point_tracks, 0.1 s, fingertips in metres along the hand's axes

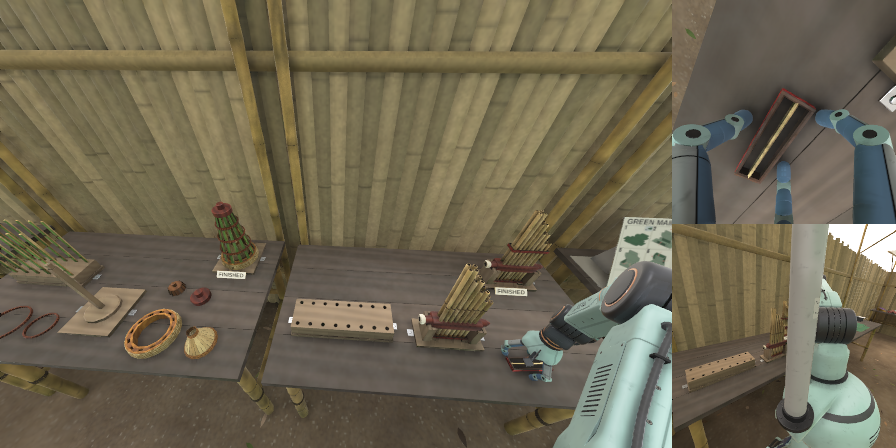R 625 454 749, 0 77 64, -1 -64 77, 81, tips 0 -48 146, 42 24 147, -42 24 147. Base. Head 3 40. Camera 845, 0 -77 -64
0: (543.4, 343.7, 0.672)
1: (532.4, 376.3, 0.710)
2: (512.7, 342.9, 0.787)
3 thumb: (0.000, -0.048, 0.146)
4 index: (0.042, 0.024, 0.147)
5 middle: (-0.042, 0.024, 0.147)
base: (0.000, 0.000, 0.000)
head: (0.053, 0.699)

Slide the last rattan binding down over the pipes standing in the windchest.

0: (543.5, 343.7, 0.671)
1: (531.8, 375.3, 0.712)
2: (513.3, 343.7, 0.785)
3 thumb: (0.000, -0.042, 0.146)
4 index: (0.037, 0.021, 0.147)
5 middle: (-0.037, 0.021, 0.147)
head: (0.055, 0.697)
